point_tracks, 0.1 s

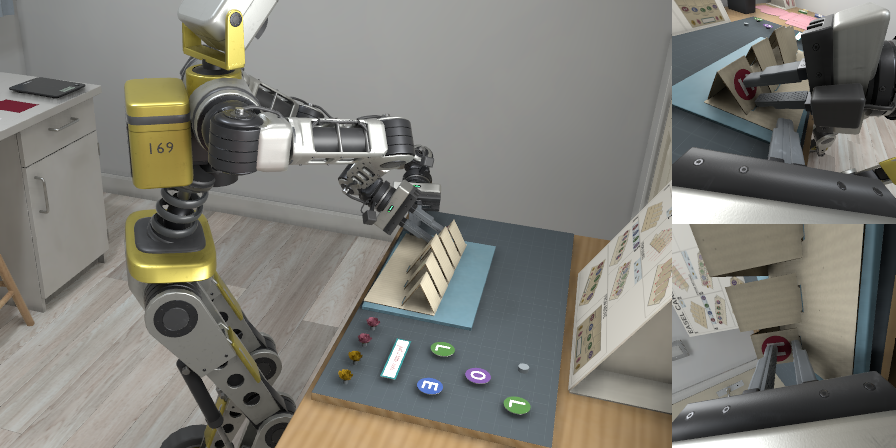R 212 20 1707, 81 58 -4, -49 73 48, 23. L 176 11 1758, -11 78 -61, -99 -7 9, 0. Base. Camera 817, 3 -90 -44
0: (387.3, 200.3, 1.712)
1: (437.7, 225.0, 1.697)
2: (426.8, 239.2, 1.717)
10: (415.7, 187.6, 1.831)
11: (408.7, 227.8, 1.759)
12: (417.6, 228.4, 1.757)
base: (0.000, 0.000, 0.000)

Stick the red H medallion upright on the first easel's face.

0: (378.8, 186.9, 1.694)
1: (432.5, 209.9, 1.675)
2: (411.1, 234.0, 1.710)
10: (414.5, 191.4, 1.835)
11: (407.0, 232.6, 1.766)
12: (415.9, 233.3, 1.764)
